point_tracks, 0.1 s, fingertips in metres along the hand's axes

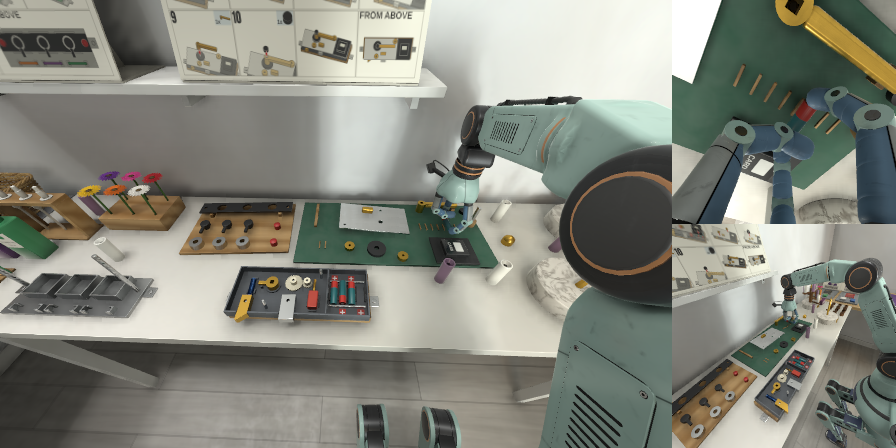R 290 -11 609, 0 70 71, 100 1 0, 41, tips 0 18 119, 30 14 148, -32 16 148. Base. Head 3 45. Camera 468, 0 -70 -71
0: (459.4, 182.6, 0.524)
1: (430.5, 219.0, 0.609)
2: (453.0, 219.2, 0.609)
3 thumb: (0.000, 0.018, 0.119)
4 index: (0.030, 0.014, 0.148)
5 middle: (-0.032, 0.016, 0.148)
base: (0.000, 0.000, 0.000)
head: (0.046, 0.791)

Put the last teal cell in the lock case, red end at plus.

0: (458.2, 182.5, 0.510)
1: (431.9, 220.7, 0.593)
2: (448.5, 219.2, 0.597)
4 index: (0.019, 0.012, 0.146)
5 middle: (-0.022, 0.013, 0.147)
